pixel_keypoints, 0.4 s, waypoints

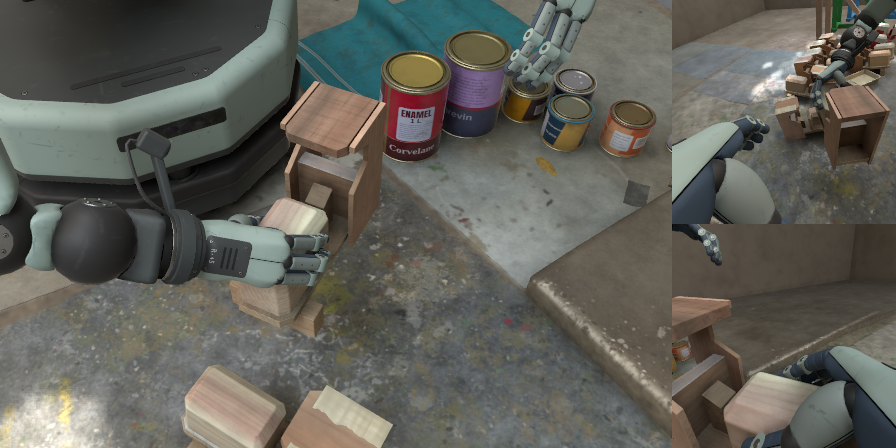R -45 10 685, 37 -13 92, 90 30 -32, 54, tips 12 4 105, 17 71 106, 2 71 105, -11 70 102. L 174 -200 697, -57 38 73, 14 -83 54, 81, tips 13 31 89, 18 -110 89, 3 -111 91, -11 -111 88. Camera 769, 1 -66 -75

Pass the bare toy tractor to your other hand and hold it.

R394542498429498495480526502t502540491i500482498m502484497r501491499 L767114498t500500500i500500500m500500500r500500500
